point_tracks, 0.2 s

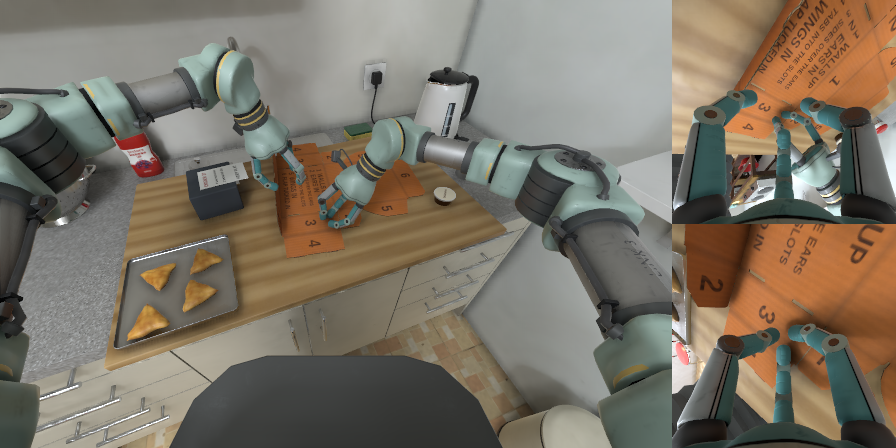R -15 -17 664, -54 63 56, 83 29 48, 14, tips 0 -14 147, 15 6 147, -13 7 147. L -107 -112 631, 30 55 78, 13 -83 54, 53, tips 0 30 147, 38 -21 150, -26 -15 147. Base. Head 0 47. Camera 526, 0 -68 -73
0: (357.8, 181.0, 0.597)
1: (322.8, 213.8, 0.655)
2: (334.5, 218.1, 0.672)
3: (0.000, -0.014, 0.147)
4: (0.015, 0.006, 0.147)
5: (-0.013, 0.007, 0.147)
10: (262.3, 132.7, 0.538)
11: (292.2, 163.4, 0.650)
12: (285.2, 186.4, 0.611)
13: (0.000, 0.030, 0.147)
14: (0.038, -0.021, 0.150)
15: (-0.026, -0.015, 0.147)
base: (0.000, 0.000, 0.000)
head: (-0.001, 0.818)

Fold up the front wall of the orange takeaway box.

0: (357.5, 185.0, 0.604)
1: (321.0, 216.5, 0.660)
2: (337.1, 222.1, 0.683)
4: (0.016, 0.017, 0.149)
5: (-0.017, 0.021, 0.151)
10: (246.3, 128.5, 0.548)
11: (276.7, 163.6, 0.657)
12: (265.7, 183.2, 0.620)
13: (0.000, 0.030, 0.146)
14: (0.028, -0.016, 0.147)
15: (-0.025, -0.014, 0.147)
head: (-0.003, 0.818)
